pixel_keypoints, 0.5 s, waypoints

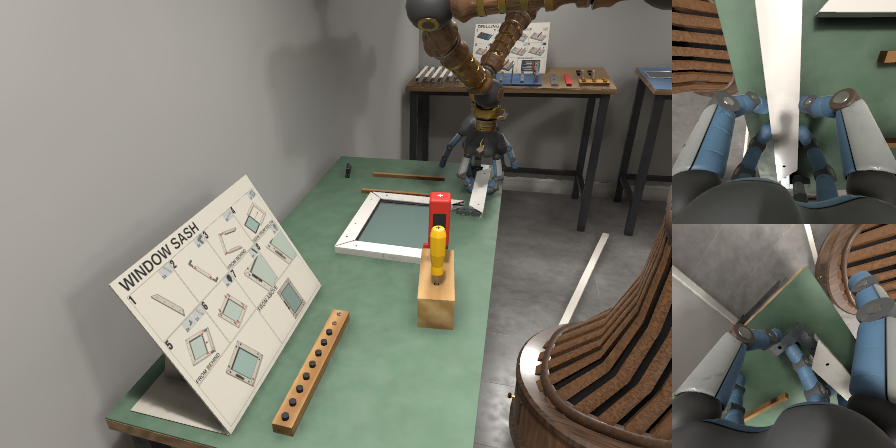R 478 -200 1700, 8 89 44, -27 45 -85, 13, tips 0 -16 178, 116 0 177, 0 16 178, -117 0 176. L 444 -116 1548, 5 90 43, -91 21 -35, 48, tips 0 35 178, 34 -4 177, 4 -32 176, -35 4 176. Base. Camera 653, -6 -89 -46

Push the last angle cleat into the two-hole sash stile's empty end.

R641360491639411488640414494t500512493i501500499m500482489r500500500 L646387501636445502650440498t500487495i482512491m491516493r515490494 B500500500
